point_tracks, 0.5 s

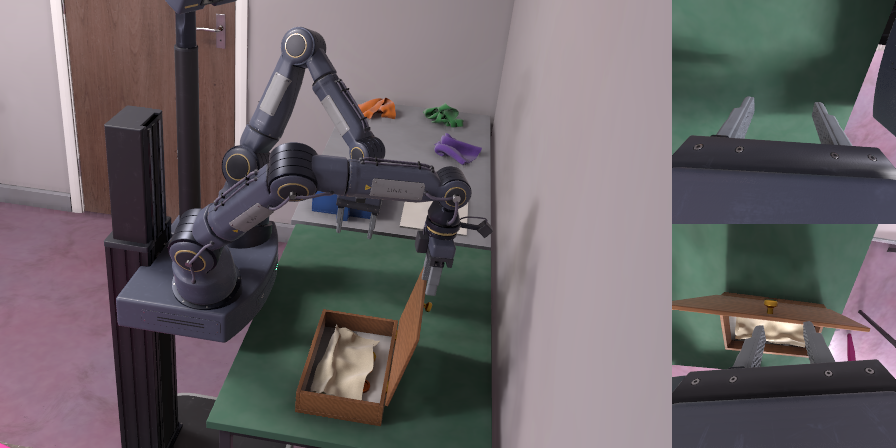R 196 122 1671, -14 86 49, 4 50 -87, 46. L 48 17 2060, -13 86 49, -98 -19 9, 70. Base. Camera 1968, 7 -87 -48
0: (439.8, 232.0, 1.613)
1: (426.1, 272.4, 1.700)
2: (430.7, 289.9, 1.643)
10: (360.4, 188.4, 2.001)
11: (336.7, 226.0, 2.064)
12: (370.9, 232.8, 2.056)
base: (0.000, 0.000, 0.000)

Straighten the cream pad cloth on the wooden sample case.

0: (445.5, 239.6, 1.645)
1: (434.3, 279.2, 1.732)
2: (432.6, 295.7, 1.675)
10: (360.4, 188.4, 2.001)
11: (336.6, 226.0, 2.063)
12: (370.8, 232.8, 2.056)
